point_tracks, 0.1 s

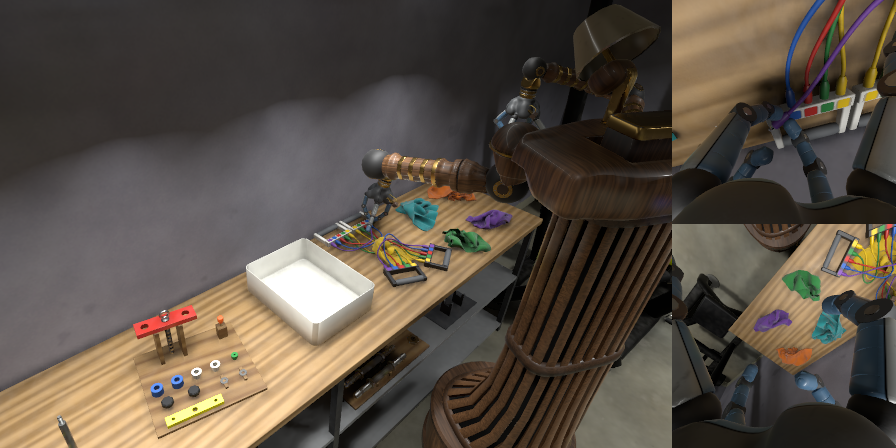R 715 -332 1812, -5 84 54, -70 -42 58, 163, tips 0 -148 155, 80 0 179, 0 35 132, -80 0 179. L 170 -32 2140, -25 81 54, -22 49 -84, 163, tips 0 148 155, 15 -1 178, 0 -34 132, -12 0 176. Base. Camera 1170, 5 -84 -54
0: (521.5, 110.9, 1.747)
1: (535.1, 147.4, 1.759)
2: (492.8, 133.1, 1.866)
3: (0.000, -0.148, 0.155)
4: (0.080, 0.000, 0.179)
5: (0.000, 0.035, 0.132)
6: (-0.080, 0.000, 0.179)
10: (378.6, 194.9, 2.076)
11: (367.9, 225.9, 2.063)
12: (373.8, 207.2, 2.217)
13: (0.000, 0.148, 0.155)
14: (0.015, -0.001, 0.178)
15: (0.000, -0.034, 0.132)
16: (-0.012, 0.000, 0.176)
base: (0.000, 0.000, 0.000)

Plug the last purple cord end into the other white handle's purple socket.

0: (521.6, 110.9, 1.747)
1: (535.1, 147.3, 1.759)
2: (492.9, 133.1, 1.866)
10: (378.6, 195.0, 2.076)
11: (367.8, 225.9, 2.064)
12: (374.0, 207.3, 2.218)
14: (0.001, 0.000, 0.170)
15: (0.000, -0.034, 0.133)
16: (0.002, 0.000, 0.168)
